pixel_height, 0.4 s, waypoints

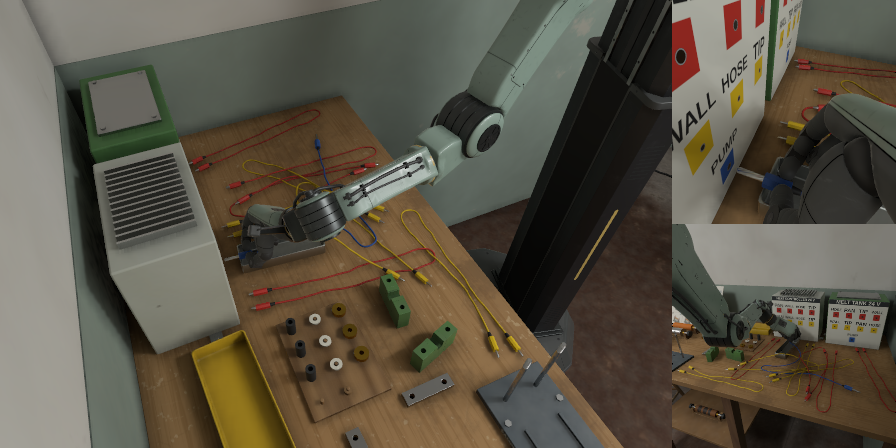R -187 793 633, -44 89 -16, -33 0 94, 1, tips 23 41 129, 25 68 132, 8 54 75, -14 51 67. Base. Camera 827, 0 74 67, 100 1 0

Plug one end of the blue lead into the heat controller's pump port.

R247253035500498500499t501508497i501493496m500500500r500500500 B500500500
